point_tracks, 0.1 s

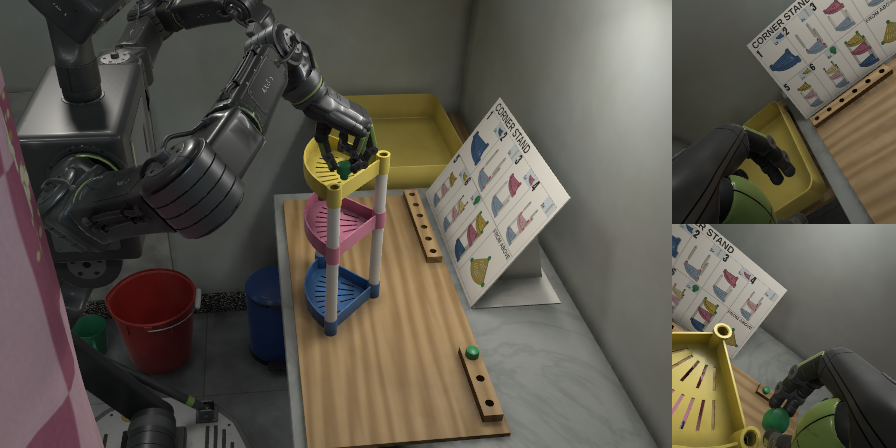R 13 -98 1100, -1 81 59, 99 -6 10, 17, tips 15 29 124, 24 61 125, 6 62 125, -11 42 56, -22 41 51. L -91 -300 1539, -2 81 59, -99 5 -10, 35, tips 15 -22 124, 23 -71 125, 7 -71 125, -10 -40 66, -21 -39 60. Base. Camera 957, 2 -81 -59
0: (344.6, 92.6, 1.029)
1: (331.6, 162.3, 1.098)
2: (354.8, 161.1, 1.102)
3: (0.015, 0.029, 0.124)
4: (0.024, 0.061, 0.125)
5: (0.006, 0.062, 0.125)
6: (-0.011, 0.042, 0.056)
7: (-0.022, 0.041, 0.051)
10: (293.6, 37.1, 1.469)
11: (282.1, 89.4, 1.536)
12: (306.6, 88.6, 1.542)
13: (0.015, -0.022, 0.124)
14: (0.023, -0.071, 0.125)
15: (0.007, -0.071, 0.125)
16: (-0.010, -0.040, 0.066)
17: (-0.021, -0.039, 0.060)
base: (0.000, 0.000, 0.000)

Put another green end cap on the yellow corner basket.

0: (336.4, 94.2, 1.035)
1: (328.1, 163.1, 1.105)
2: (342.3, 162.4, 1.107)
3: (0.017, 0.043, 0.120)
4: (0.023, 0.054, 0.123)
5: (0.006, 0.055, 0.123)
6: (-0.011, 0.043, 0.056)
7: (-0.021, 0.041, 0.052)
10: (293.5, 37.1, 1.469)
11: (282.1, 89.4, 1.536)
12: (306.6, 88.7, 1.542)
13: (0.015, -0.021, 0.124)
base: (0.000, 0.000, 0.001)
